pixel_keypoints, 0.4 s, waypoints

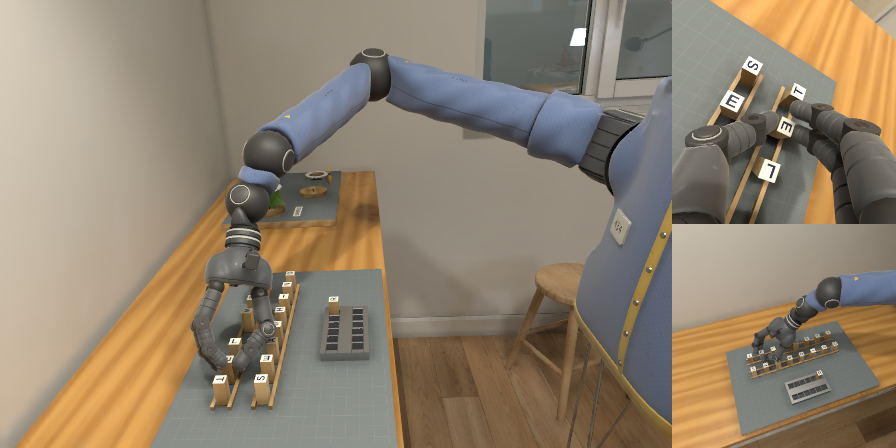R -167 210 783, -5 94 -33, -93 -17 -34, 12, tips 0 -17 176, 15 15 177, -15 18 178. Base. Camera 543, -6 -93 -37

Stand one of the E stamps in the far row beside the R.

R402583500402695499386693501t500504499i500499501m500496499
